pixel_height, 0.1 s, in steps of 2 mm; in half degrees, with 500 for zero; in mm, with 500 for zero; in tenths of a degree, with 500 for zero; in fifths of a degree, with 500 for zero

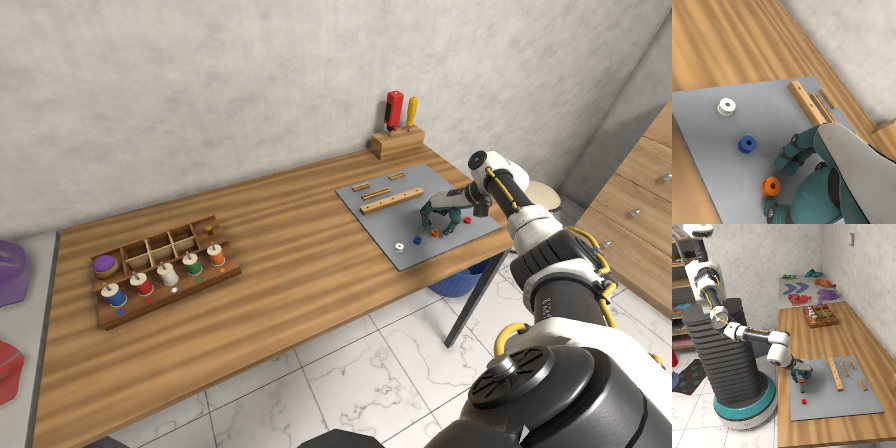R 287 616 621, 0 100 0, -84 0 55, 34, tips 15 22 124, 24 71 126, 6 72 125, -10 40 66, -21 39 60. Base. Head -37 43. Camera 1452, 1 70 71, 100 -2 0

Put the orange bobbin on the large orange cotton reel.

R435229413500500500492t500504500i500494500m500496501r500500500l500500499 B500500500 E501500
